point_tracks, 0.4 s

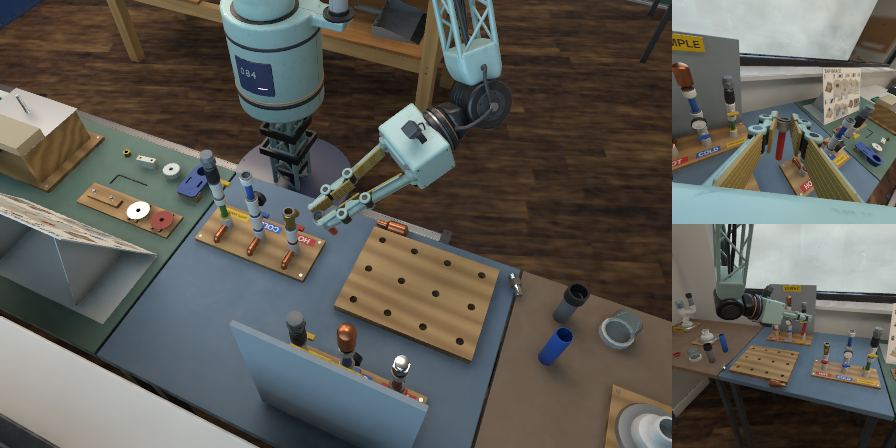R -17 -23 922, -81 58 8, -48 -73 48, 25. Base. Camera 977, -2 -60 -80
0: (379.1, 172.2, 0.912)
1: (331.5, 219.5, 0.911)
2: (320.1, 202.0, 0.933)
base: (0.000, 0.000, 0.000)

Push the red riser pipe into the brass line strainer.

0: (353.8, 159.3, 0.968)
1: (295.3, 180.0, 0.951)
2: (292.8, 172.3, 0.962)
